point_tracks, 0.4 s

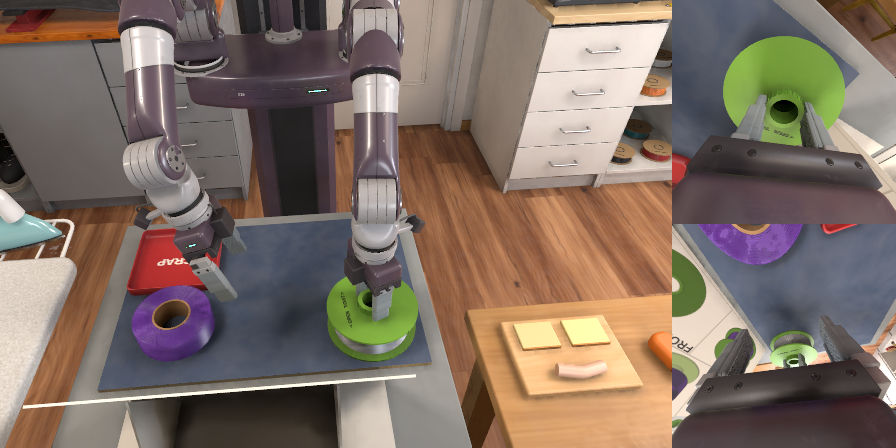R -172 74 814, 33 70 63, 1 -67 74, 94. L 62 133 861, 2 74 67, 44 60 -67, 48. Base. Camera 755, -2 -74 -67
0: (193.0, 216.2, 0.739)
1: (224.3, 295.2, 0.772)
2: (235.7, 243.9, 0.857)
10: (373.1, 251.1, 0.780)
11: (380.8, 313.7, 0.838)
12: (361.5, 286.3, 0.884)
base: (0.000, 0.000, 0.000)

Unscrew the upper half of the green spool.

0: (193.1, 216.4, 0.739)
1: (224.4, 295.4, 0.772)
2: (235.8, 244.0, 0.857)
10: (373.2, 252.9, 0.783)
11: (387.8, 303.8, 0.858)
12: (354.5, 298.4, 0.868)
